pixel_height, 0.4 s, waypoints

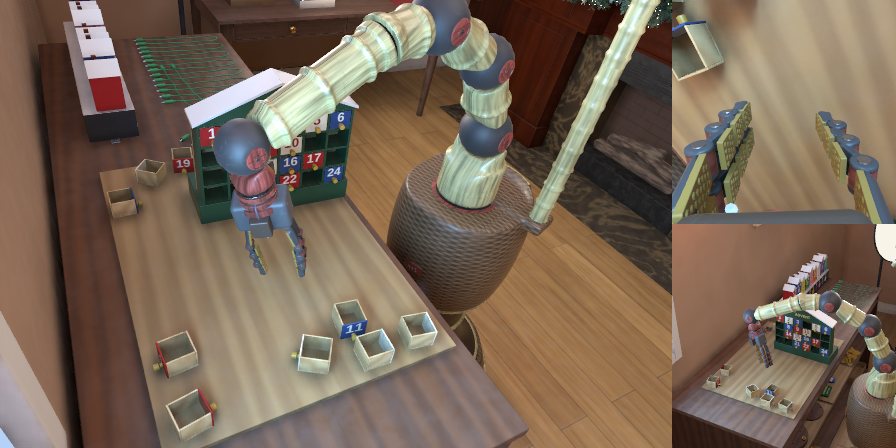R -33 657 639, 22 97 12, -97 23 -1, 59. Camera 778, 7 65 76, 99 -11 0

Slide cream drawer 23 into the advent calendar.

R285284112473433484500
